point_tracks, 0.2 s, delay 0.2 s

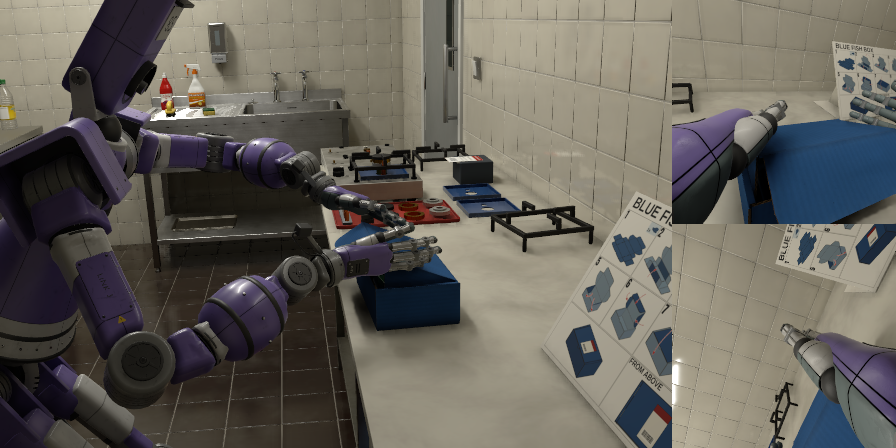R 86 7 1330, 30 -49 82, 95 20 -22, 29, tips 56 104 74, 27 143 97, 5 153 102, -22 138 104. L 49 33 1499, 13 90 -42, -99 16 2, 29, tips 55 -104 74, 26 -141 100, 4 -154 102, -20 -141 102. Base. Camera 1420, -4 -96 -28
0: (364.8, 262.1, 1.232)
1: (369.1, 224.2, 1.336)
2: (395.0, 229.8, 1.325)
3: (0.056, 0.104, 0.074)
4: (0.027, 0.143, 0.097)
5: (0.005, 0.153, 0.102)
6: (-0.022, 0.138, 0.104)
10: (350.3, 188.0, 1.549)
11: (346.9, 240.6, 1.499)
12: (370.1, 236.9, 1.498)
13: (0.055, -0.104, 0.074)
14: (0.026, -0.141, 0.100)
15: (0.004, -0.154, 0.102)
16: (-0.020, -0.141, 0.102)
base: (0.000, 0.000, 0.000)

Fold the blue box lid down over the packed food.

0: (369.1, 261.8, 1.202)
1: (371.9, 227.7, 1.310)
2: (398.5, 233.4, 1.300)
3: (0.056, 0.105, 0.074)
6: (-0.018, 0.145, 0.097)
10: (350.4, 186.9, 1.548)
11: (346.4, 240.5, 1.504)
12: (369.7, 237.0, 1.502)
14: (0.027, -0.144, 0.097)
15: (0.004, -0.154, 0.101)
16: (-0.019, -0.144, 0.099)
